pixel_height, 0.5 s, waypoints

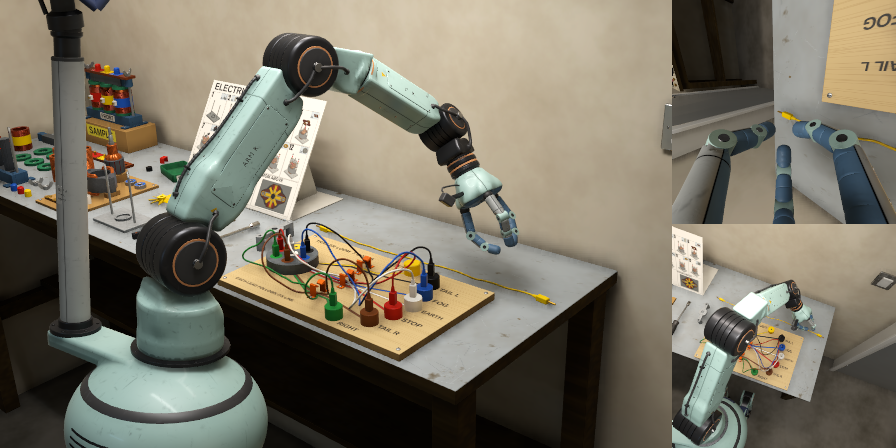R 289 671 1503, 42 77 -48, -15 58 80, 24, tips 0 -20 147, 18 10 146, -17 10 146. Base. Camera 782, -2 38 92, 100 5 0

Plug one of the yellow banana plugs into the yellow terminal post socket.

R530275047474461519501t500499500i501501500m500500500 B500500500
